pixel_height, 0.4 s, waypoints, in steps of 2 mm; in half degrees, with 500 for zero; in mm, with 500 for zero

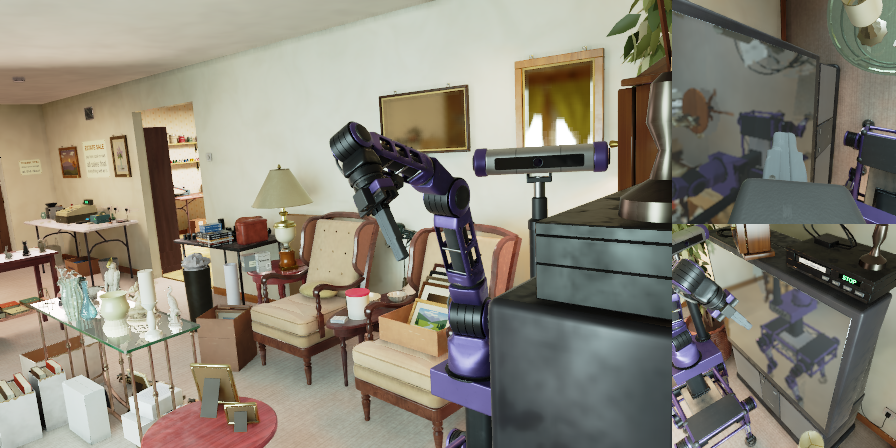R 103 217 953, 31 84 -45, -55 54 64, 0. Camera 1593, -1 16 99, 100 8 0

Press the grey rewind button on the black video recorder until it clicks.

R421248702458505470501
